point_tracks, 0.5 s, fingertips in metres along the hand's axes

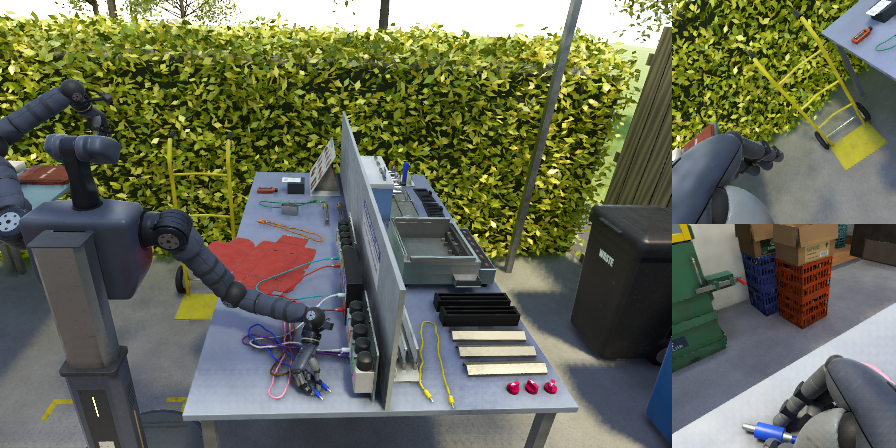R -67 512 1349, 39 92 -5, -76 29 -58, 3, tips 15 33 125, 16 57 126, 7 43 74, -10 41 66, -22 39 59. L -888 -324 1660, -4 89 45, 6 45 -89, 96, tips 15 12 123, 21 -106 124, 4 -106 125, -13 -107 122, -28 -104 102. Base. Camera 1081, 4 -89 -45
0: (298.2, 352.8, 1.356)
1: (316.0, 387.4, 1.356)
2: (310.2, 391.1, 1.343)
3 thumb: (0.015, 0.033, 0.125)
4 index: (0.016, 0.057, 0.126)
5 middle: (0.007, 0.043, 0.074)
6 ring: (-0.010, 0.041, 0.066)
7 little: (-0.022, 0.039, 0.059)
10: (94.3, 105.4, 1.606)
11: (94.3, 141.8, 1.608)
12: (107.2, 133.3, 1.712)
13 thumb: (0.015, 0.012, 0.123)
14 index: (0.021, -0.106, 0.124)
15 middle: (0.004, -0.106, 0.125)
16 ring: (-0.013, -0.107, 0.122)
17 little: (-0.028, -0.104, 0.102)
base: (0.000, 0.000, 0.000)

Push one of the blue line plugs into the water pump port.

0: (298.7, 335.1, 1.359)
1: (319.5, 368.1, 1.357)
2: (314.8, 371.7, 1.344)
3 thumb: (0.017, 0.053, 0.117)
4 index: (0.019, 0.040, 0.118)
5 middle: (0.007, 0.044, 0.069)
6 ring: (-0.010, 0.041, 0.061)
7 little: (-0.020, 0.040, 0.055)
10: (94.7, 105.3, 1.606)
11: (94.6, 141.8, 1.608)
12: (107.5, 133.3, 1.711)
